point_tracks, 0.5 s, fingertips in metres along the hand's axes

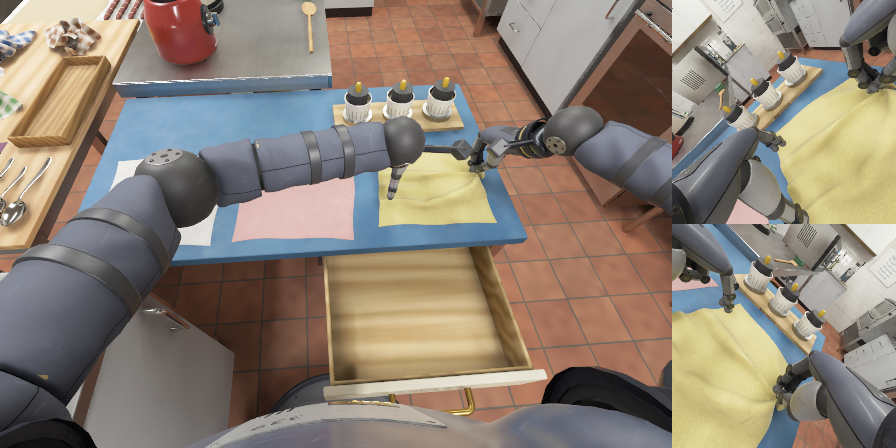R 313 -119 694, 0 52 85, -26 -82 51, 0, tips 17 50 121, 24 55 125, 7 49 123, -10 43 56, -22 42 51. L 120 -109 692, 0 52 86, -9 85 -51, 92, tips 15 7 124, 24 -100 126, 6 -100 125, -10 -40 66, -22 -39 59. Base. Head -5 58. Camera 1429, 0 -53 -85
0: (503.2, 125.1, 0.592)
1: (480.4, 171.7, 0.689)
2: (476.0, 165.0, 0.699)
3 thumb: (0.017, 0.050, 0.121)
4 index: (0.024, 0.055, 0.125)
5 middle: (0.007, 0.049, 0.123)
6 ring: (-0.010, 0.043, 0.056)
7 little: (-0.022, 0.042, 0.051)
10: (399.8, 130.8, 0.589)
11: (390.1, 193.7, 0.663)
12: (390.4, 153.9, 0.720)
13 thumb: (0.015, 0.007, 0.124)
14 index: (0.024, -0.100, 0.126)
15 middle: (0.006, -0.100, 0.125)
16 ring: (-0.010, -0.040, 0.066)
17 little: (-0.022, -0.039, 0.059)
base: (0.000, 0.000, 0.000)
head: (-0.088, 1.011)

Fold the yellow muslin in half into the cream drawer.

3 thumb: (0.019, 0.065, 0.113)
4 index: (0.021, 0.042, 0.119)
5 middle: (0.005, 0.043, 0.119)
7 little: (-0.021, 0.042, 0.051)
10: (399.7, 131.8, 0.591)
11: (390.0, 194.4, 0.666)
12: (390.3, 154.6, 0.723)
14 index: (0.024, -0.101, 0.126)
16 ring: (-0.010, -0.041, 0.066)
